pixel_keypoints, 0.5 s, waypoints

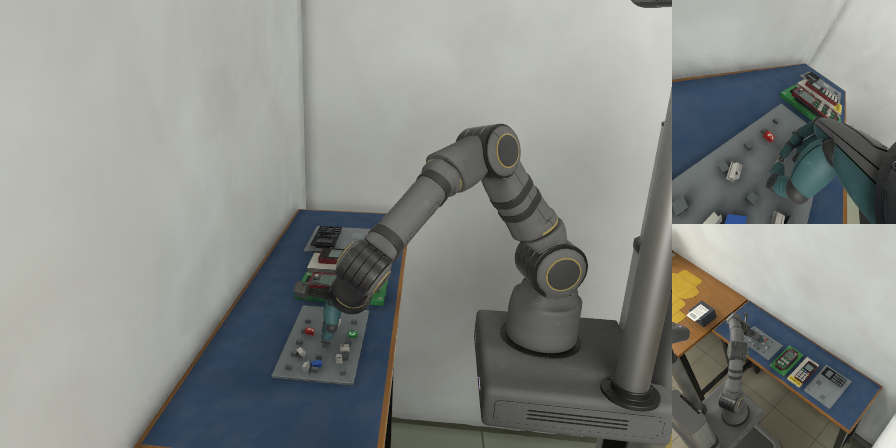R -19 193 974, -27 90 34, 5 -34 94, 4, tips 15 26 91, 16 48 92, 6 37 58. Base. Camera 538, 0 -94 -35

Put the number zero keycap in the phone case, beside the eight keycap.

R504527579504631539497628531t500502499i500497499m500500500
